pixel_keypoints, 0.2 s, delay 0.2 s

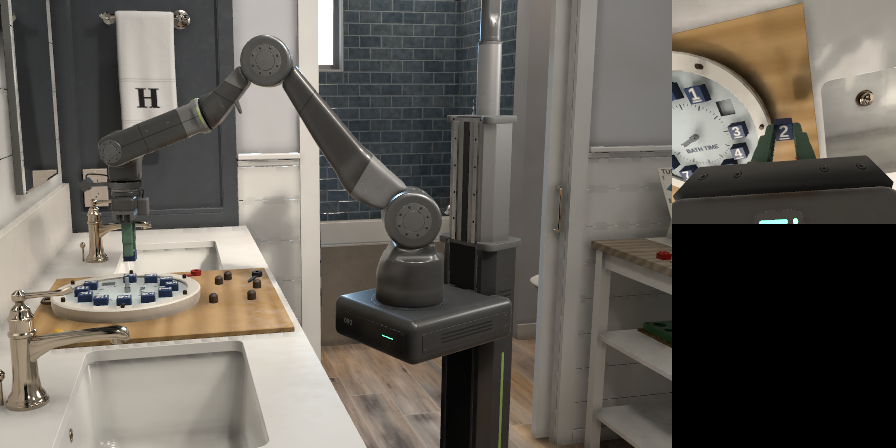R -456 56 1578, 0 98 18, -11 -18 98, 25. Base. Camera 1315, 0 -98 -17

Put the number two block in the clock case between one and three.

R270470443275555451275553436 B500500500
